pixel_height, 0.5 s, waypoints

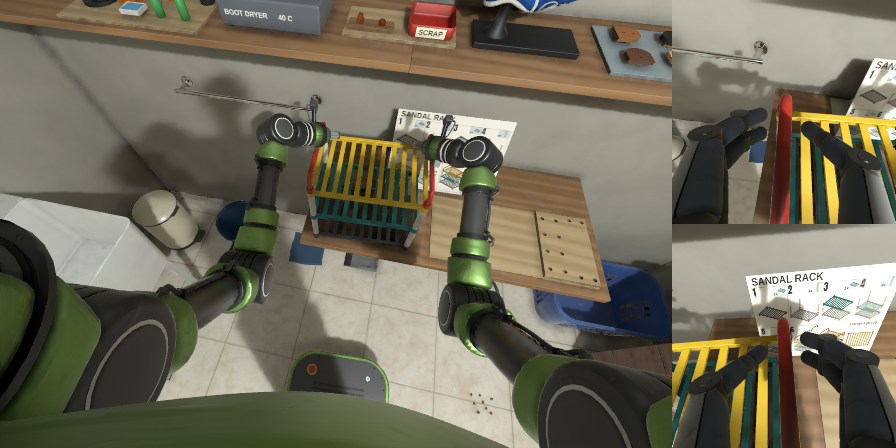R 285 642 631, 12 65 75, 99 0 -16, 35, tips 0 -27 145, 12 26 146, -12 26 146. L -46 641 685, 13 65 75, 99 0 -16, 37, tips 0 28 145, 12 -26 146, -12 -26 146. Base. Camera 984, 0 87 49, 100 0 0

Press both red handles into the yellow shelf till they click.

R427149307511500499499t500500500i500500500m500500500 L322137307511500498499t500500500i500500500m500501500 B500500500
